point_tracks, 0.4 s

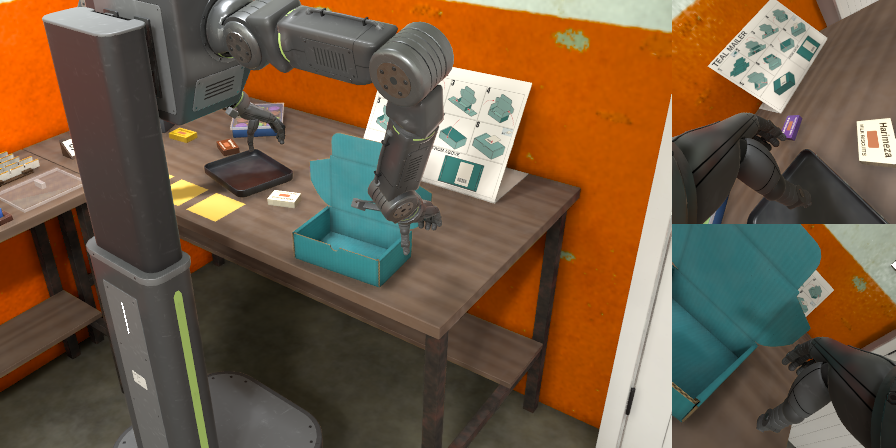R 157 25 1435, 12 77 63, 49 -60 63, 68, tips 12 -1 105, 17 80 105, 3 79 105, -11 80 102, -23 80 90. L -178 -205 1841, 8 85 53, -91 28 -30, 68, tips 12 1 105, 18 -80 105, 3 -79 105, -10 -80 102, -23 -81 89. Base. Camera 879, -3 -86 -51
0: (410.6, 187.1, 1.359)
1: (404.5, 249.1, 1.407)
2: (423.2, 222.1, 1.463)
3: (0.012, -0.001, 0.105)
4: (0.017, 0.080, 0.105)
5: (0.003, 0.079, 0.105)
6: (-0.011, 0.080, 0.102)
7: (-0.023, 0.080, 0.090)
10: (258.8, 98.5, 1.778)
11: (249.1, 146.8, 1.828)
12: (281.5, 138.3, 1.854)
13: (0.012, 0.001, 0.105)
14: (0.018, -0.080, 0.105)
15: (0.003, -0.079, 0.105)
16: (-0.010, -0.080, 0.102)
17: (-0.023, -0.081, 0.089)
base: (0.000, 0.000, 0.000)

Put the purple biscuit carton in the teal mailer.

0: (410.7, 187.2, 1.359)
1: (404.7, 249.2, 1.407)
2: (423.3, 222.2, 1.463)
3: (0.013, -0.001, 0.105)
5: (0.003, 0.080, 0.105)
6: (-0.011, 0.081, 0.102)
7: (-0.023, 0.081, 0.090)
10: (290.8, 93.4, 1.803)
11: (285.4, 142.7, 1.849)
12: (309.8, 128.5, 1.896)
13: (0.013, 0.001, 0.105)
15: (0.003, -0.080, 0.105)
17: (-0.023, -0.081, 0.090)
